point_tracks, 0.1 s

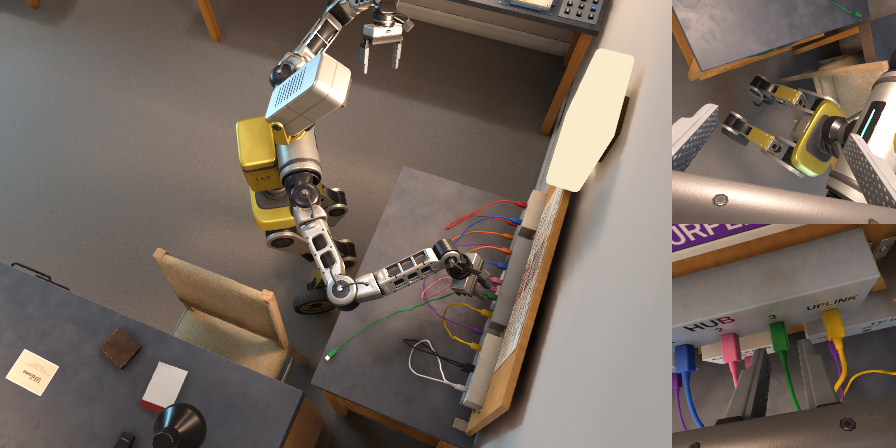R 418 190 1627, 62 54 57, -40 84 -36, 26. L 130 -470 1717, -5 86 51, -80 27 -53, 110. Base. Camera 1823, -8 -43 -90
0: (462.0, 269.1, 1.559)
1: (485.6, 283.1, 1.635)
2: (480.6, 297.5, 1.618)
10: (382.6, 23.7, 1.656)
11: (361.7, 68.0, 1.683)
12: (395.0, 62.8, 1.752)
base: (0.000, 0.000, 0.000)

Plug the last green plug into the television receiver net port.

0: (449.2, 265.1, 1.548)
1: (471.8, 282.6, 1.623)
2: (464.8, 296.2, 1.608)
10: (382.5, 23.7, 1.656)
11: (361.7, 68.0, 1.683)
12: (395.0, 62.8, 1.752)
